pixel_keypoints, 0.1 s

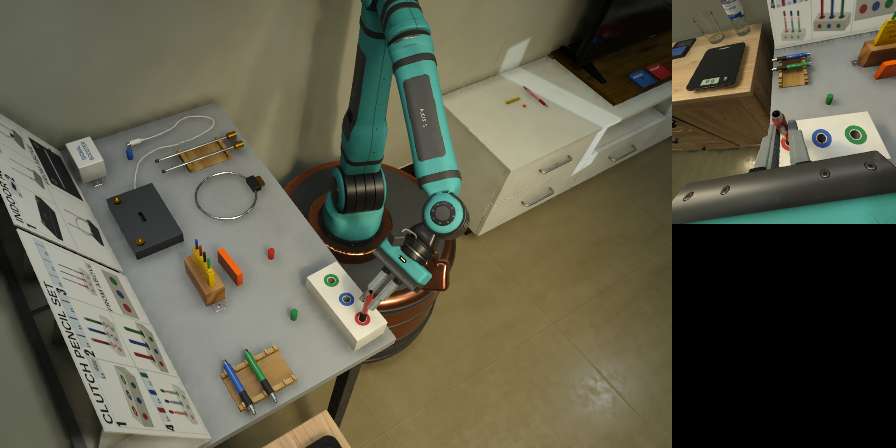R 67 152 1218, -66 74 11, -65 -64 40, 13. Camera 1152, 12 -61 -78

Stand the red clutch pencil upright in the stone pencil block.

R571554512534625514528614510
